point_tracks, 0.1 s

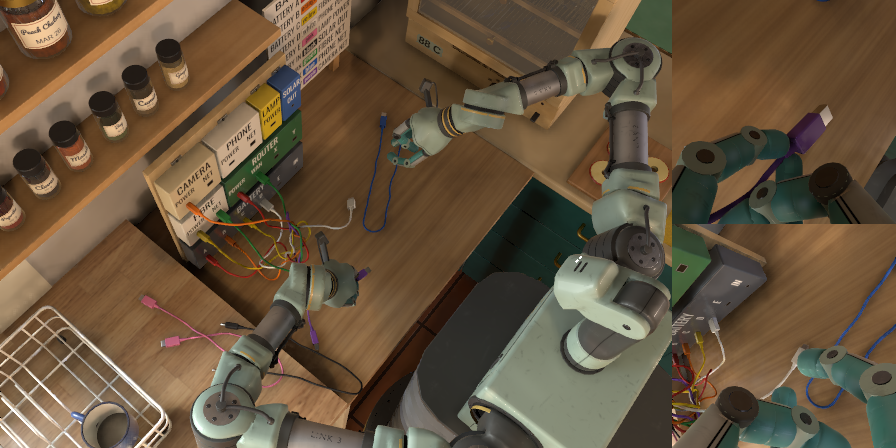R 116 -162 1365, -64 20 74, 73 47 51, 28, tips 0 29 102, 17 9 147, -16 9 147. L 32 120 1370, 36 4 93, 68 -69 -23, 14, tips 0 -28 101, 8 0 144, -8 -1 144. Base. Camera 1333, 2 -45 -89
0: (434.6, 127.4, 1.276)
1: (382.9, 138.9, 1.352)
2: (398.8, 151.2, 1.377)
3: (0.000, 0.029, 0.102)
4: (0.017, 0.009, 0.147)
5: (-0.016, 0.009, 0.147)
10: (329.3, 282.8, 1.259)
11: (356.1, 274.9, 1.366)
12: (345.1, 285.7, 1.374)
13: (0.000, -0.028, 0.101)
14: (0.008, 0.000, 0.144)
15: (-0.008, -0.001, 0.144)
base: (0.000, 0.000, 0.000)

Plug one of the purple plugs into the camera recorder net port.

0: (434.5, 127.4, 1.276)
1: (382.9, 138.9, 1.353)
2: (398.8, 151.1, 1.377)
5: (-0.016, 0.010, 0.147)
10: (330.9, 264.0, 1.238)
11: (358.5, 254.0, 1.345)
12: (349.0, 265.1, 1.353)
13: (0.000, -0.028, 0.100)
14: (-0.007, 0.002, 0.136)
15: (0.007, 0.002, 0.135)
